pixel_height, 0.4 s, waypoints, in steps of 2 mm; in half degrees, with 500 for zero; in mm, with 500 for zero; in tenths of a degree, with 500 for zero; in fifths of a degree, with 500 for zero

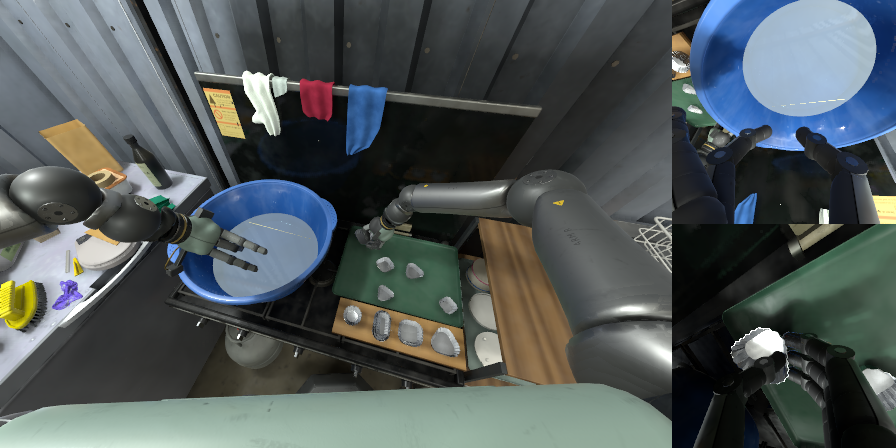R 135 727 522, -27 94 20, 77 34 -55, 0, tips 0 -7 142, 23 8 145, 0 9 145, -23 8 145. L -266 472 334, 27 87 42, -84 -1 54, 27, tips 0 23 145, 23 -102 129, 0 -21 146, -23 -103 129. Base. Head -2 50. Camera 1477, 0 77 64, 100 0 0

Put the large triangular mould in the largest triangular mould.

R376245390502556499500t500505498i500497499m500494498r500499500 L232240503500499500500t500501500i500500500m500500500r500500500 B500500500 E501499
